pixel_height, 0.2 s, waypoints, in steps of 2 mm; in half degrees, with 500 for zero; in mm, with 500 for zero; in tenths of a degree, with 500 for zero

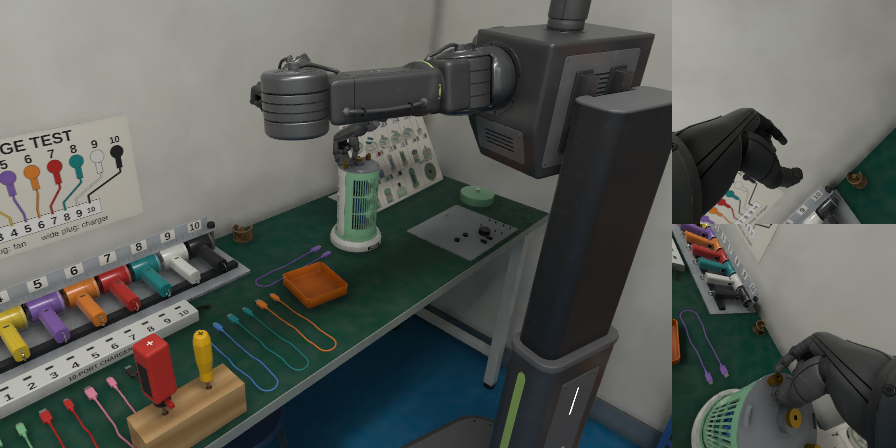R 37 525 1317, 1 100 -1, -95 1 31, 10, tips 8 23 105, 18 52 106, 6 38 63, -9 34 57, -18 34 50. L -144 352 1156, -24 91 35, 52 42 -75, 23, tips 13 -15 104, 13 -64 105, 6 -37 62, -8 -33 55, -18 -33 50. Base. Camera 1582, 1 48 88, 100 -2 0

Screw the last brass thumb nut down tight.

R344161528500500500492t493506500i507494500m500500500r500500499l500500500 L268114615500500500501t500500500i500500500m500500500r500500500l500500499 B500500500
